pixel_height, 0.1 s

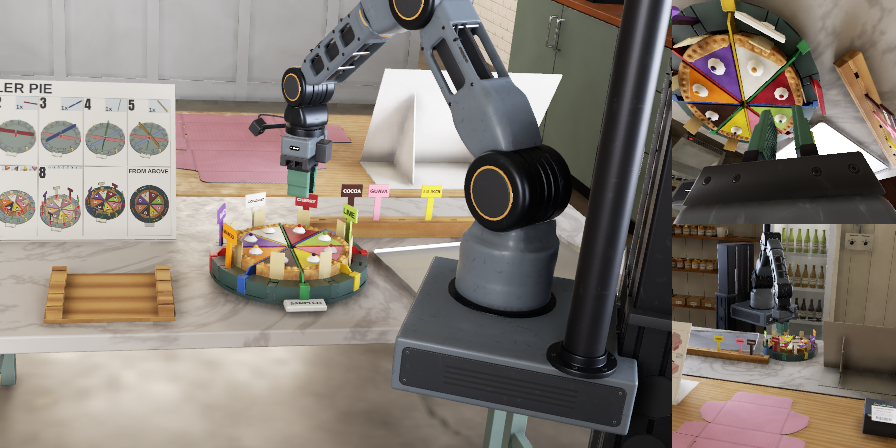R -18 586 1700, 0 100 0, 33 0 95, 22. Base. Camera 721, 3 36 93, 100 -8 0

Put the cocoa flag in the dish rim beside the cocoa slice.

R321179135500476500500 B500500500
